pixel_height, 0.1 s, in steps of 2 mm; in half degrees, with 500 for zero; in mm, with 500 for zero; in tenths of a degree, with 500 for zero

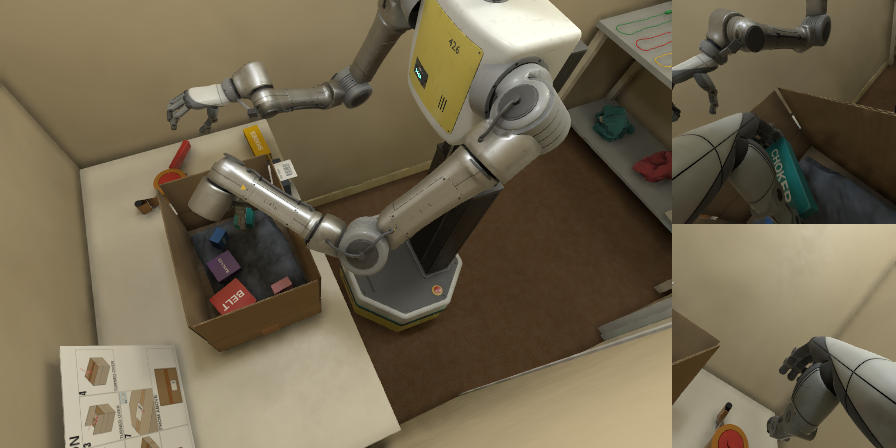R -393 807 763, -56 81 -17, -76 -59 -26, 63, tips 12 11 134, 25 91 136, 6 90 135, -11 91 131. L -222 897 557, 9 100 0, 4 0 -100, 104, tips 9 12 131, 26 -109 135, 7 -108 136, -11 -108 132. Base. Camera 1886, 2 87 49, 100 -2 0

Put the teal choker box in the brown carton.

R199126524505501488501t500500500i500499500r500500500 L250215469500499501486t496490501i500509502m499510500r500504501 B500500500
